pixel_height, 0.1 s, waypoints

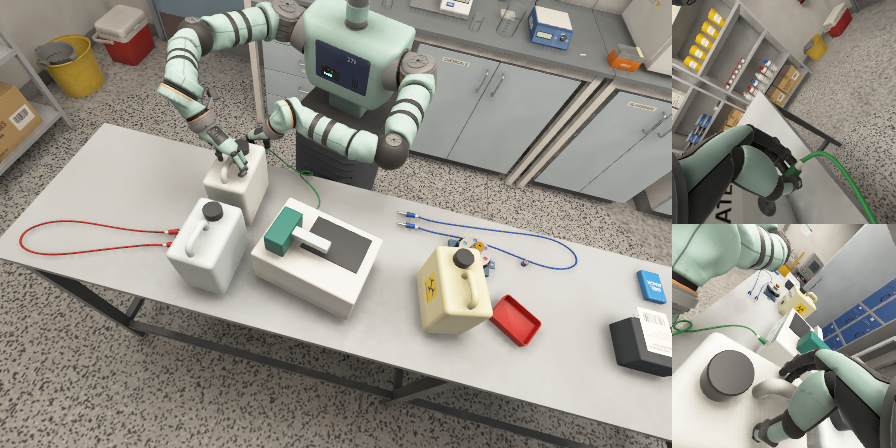R -193 672 573, 0 100 -1, 82 -1 -57, 61, tips 13 1 104, 20 75 106, 6 73 105. L -155 796 731, -3 99 -14, 97 0 -25, 10, tips 13 -27 104, 20 -49 105, 5 -50 105. Base. Camera 853, 9 85 52, 99 -11 0

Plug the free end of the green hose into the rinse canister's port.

R231170163501501501485t501511501i500500500m498512502 L256155056501498500490t502486496i499507497m500508496 B500499500
